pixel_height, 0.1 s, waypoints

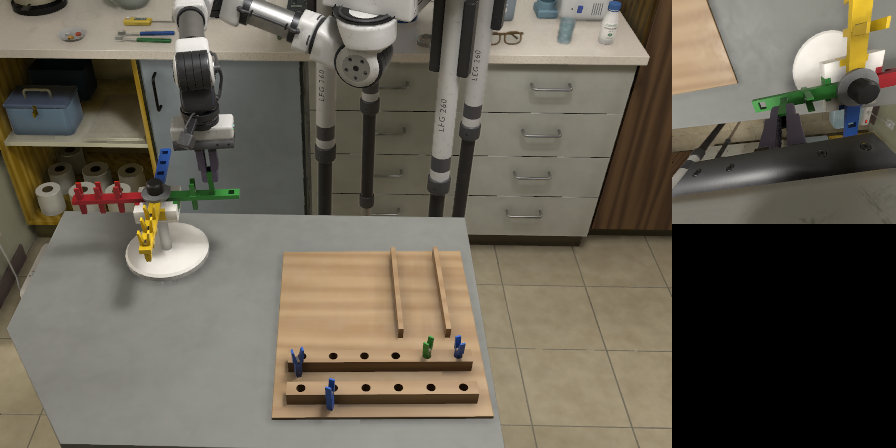R -244 829 1131, 1 100 0, -100 1 -7, 8. Base. Camera 1030, 0 64 76, 100 0 0

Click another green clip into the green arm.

R210178191500500500498 B501500500
